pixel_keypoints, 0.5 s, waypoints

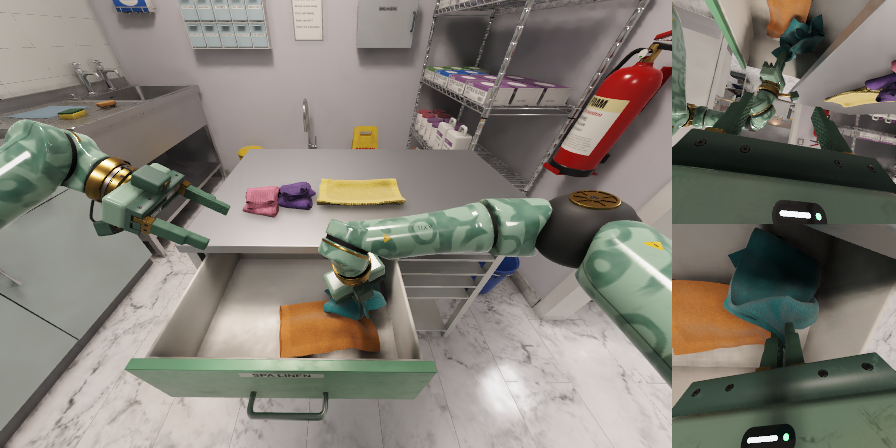R 53 163 508, 17 63 76, 89 -43 16, 5. L -211 -1 380, 82 44 36, 0 -64 77, 79. Base. Head 0 40. Camera 1221, 0 -77 -64

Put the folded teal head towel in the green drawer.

R525406244518492295527486299 L295446499387473499362528499 B500500500
